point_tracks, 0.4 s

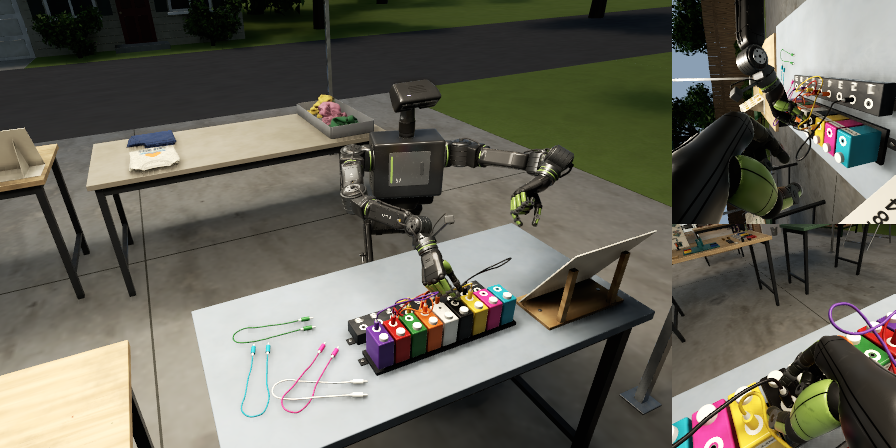R 343 194 1272, 66 74 12, -38 47 -80, 12, tips 15 27 124, 15 65 125, 7 44 74, -10 40 66, -21 39 59. L 558 -5 1317, -3 96 -28, 100 0 -8, 13, tips 15 -27 124, 15 -67 125, 6 -44 74, -10 -40 66, -22 -39 60. Base. Camera 935, -4 -87 -49
0: (429.7, 260.7, 1.257)
1: (457.7, 288.3, 1.284)
2: (455.8, 295.1, 1.259)
3: (0.015, 0.027, 0.124)
4: (0.015, 0.065, 0.125)
5: (0.007, 0.044, 0.074)
6: (-0.010, 0.040, 0.066)
7: (-0.021, 0.039, 0.059)
10: (522.5, 182.8, 1.351)
11: (532.0, 221.2, 1.316)
12: (520.3, 221.2, 1.319)
13: (0.015, -0.027, 0.124)
14: (0.015, -0.067, 0.125)
15: (0.006, -0.044, 0.074)
16: (-0.010, -0.040, 0.066)
17: (-0.022, -0.039, 0.060)
base: (0.000, 0.000, 0.000)

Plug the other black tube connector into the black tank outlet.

0: (426.5, 262.0, 1.258)
1: (454.5, 289.8, 1.285)
2: (452.7, 296.2, 1.261)
3: (0.016, 0.029, 0.125)
5: (0.006, 0.043, 0.074)
15: (0.006, -0.044, 0.073)
17: (-0.021, -0.039, 0.059)
